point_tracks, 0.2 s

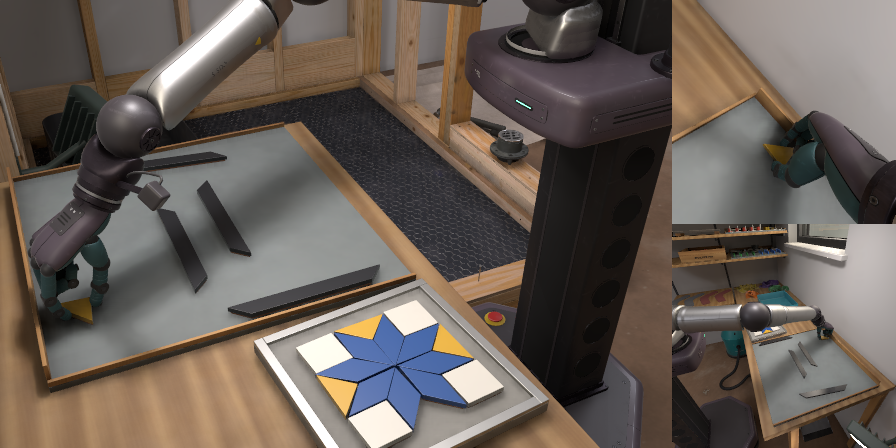R -324 102 955, 1 82 57, -77 37 -53, 14, tips 15 27 124, 16 67 125, 6 43 70, -10 40 62, -21 39 56. Base. Camera 650, 0 -83 -57
0: (58.7, 225.4, 0.887)
1: (91.2, 297.8, 0.964)
2: (66.2, 309.0, 0.947)
3: (0.015, 0.027, 0.124)
4: (0.016, 0.067, 0.125)
5: (0.006, 0.043, 0.070)
6: (-0.010, 0.040, 0.062)
7: (-0.021, 0.039, 0.056)
base: (0.000, 0.000, 0.000)

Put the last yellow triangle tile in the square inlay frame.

0: (58.3, 210.6, 0.874)
1: (86.3, 287.4, 0.947)
2: (71.2, 294.1, 0.936)
3: (0.016, 0.030, 0.124)
4: (0.016, 0.064, 0.125)
5: (0.006, 0.043, 0.068)
6: (-0.010, 0.041, 0.061)
7: (-0.021, 0.040, 0.055)
